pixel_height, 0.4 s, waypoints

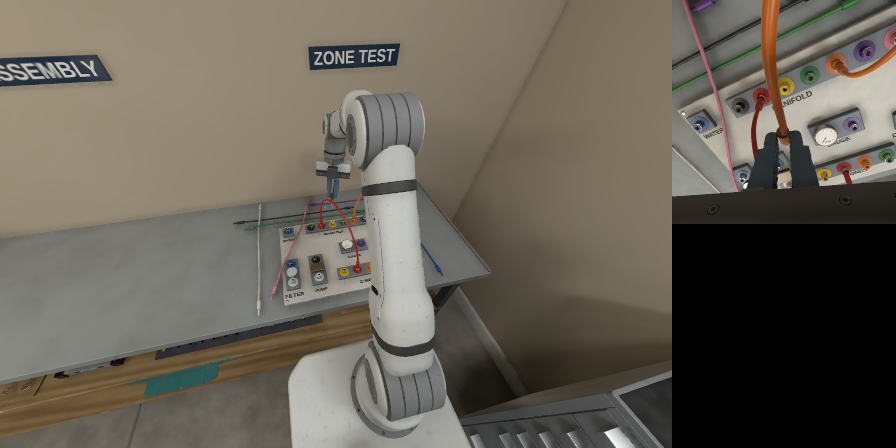R -12 496 627, -6 98 -17, 99 3 -13, 10. Base. Head -13 46. Camera 675, 0 72 70, 100 0 0

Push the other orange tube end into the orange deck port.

R355201189526453503496 B500500500
